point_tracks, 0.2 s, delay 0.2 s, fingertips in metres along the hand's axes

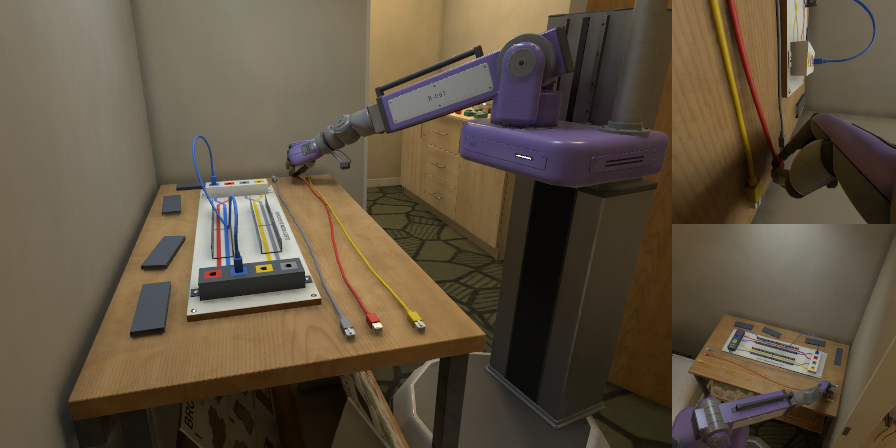R -128 -159 1392, -32 39 86, -91 14 -40, 0, tips 15 36 122, 16 59 122, 7 32 75, -8 29 68, -16 30 59. Base. Camera 349, 0 -94 -35
0: (304.0, 151.2, 1.289)
1: (296.9, 171.4, 1.396)
2: (290.8, 172.0, 1.388)
3 thumb: (0.015, 0.036, 0.122)
4 index: (0.016, 0.059, 0.122)
5 middle: (0.007, 0.032, 0.075)
6 ring: (-0.008, 0.029, 0.068)
7 little: (-0.016, 0.030, 0.059)
base: (0.000, 0.000, 0.000)

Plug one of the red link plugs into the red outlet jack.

0: (288.1, 123.2, 1.240)
1: (282.9, 148.6, 1.345)
2: (276.4, 148.6, 1.338)
3 thumb: (0.017, 0.057, 0.114)
4 index: (0.019, 0.042, 0.116)
5 middle: (0.007, 0.032, 0.071)
6 ring: (-0.008, 0.028, 0.065)
7 little: (-0.016, 0.031, 0.058)
